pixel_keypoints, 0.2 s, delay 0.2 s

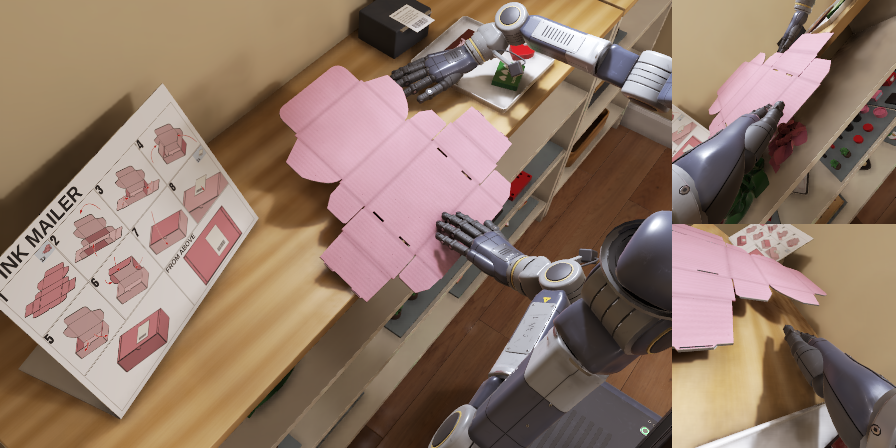R 196 -254 1524, -32 66 68, -90 1 -43, 28, tips 55 104 74, 27 140 101, 4 153 102, -18 145 97, -40 122 87. L 257 80 1300, -24 40 88, 49 84 -25, 31, tips 55 -104 74, 27 -144 96, 4 -155 100, -17 -145 97, -40 -124 84. Base. Camera 1816, 1 -62 -79

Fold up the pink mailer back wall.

R599272497584341497563339493t500500500i501503496m500499501r500500501l500503496 L668527501646581501633548500t499500500i500501500m501503504r500501501l500499499 B500500500
